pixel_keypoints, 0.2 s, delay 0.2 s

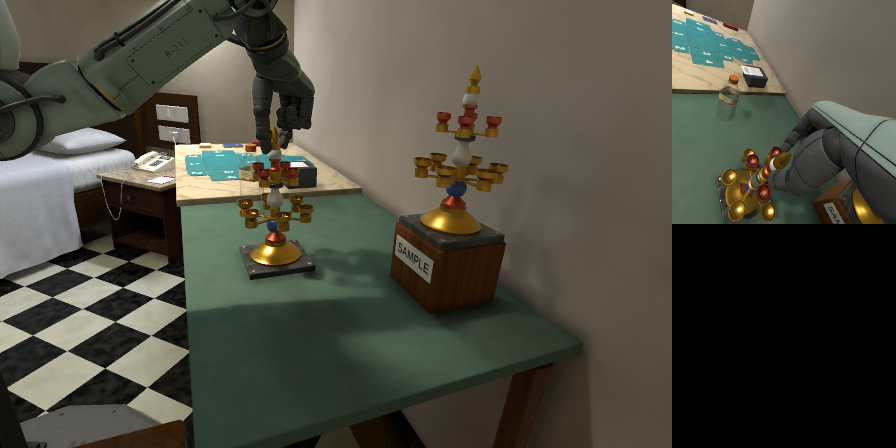R -111 -152 696, -14 90 41, 45 -31 84, 19, tips 19 30 149, 20 83 151, 8 52 88, -13 49 80. Base. Camera 366, 5 -93 -37

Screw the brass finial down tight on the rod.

R444272500435377508443374491t500510499i501490500m500500501r500500500 B500500500
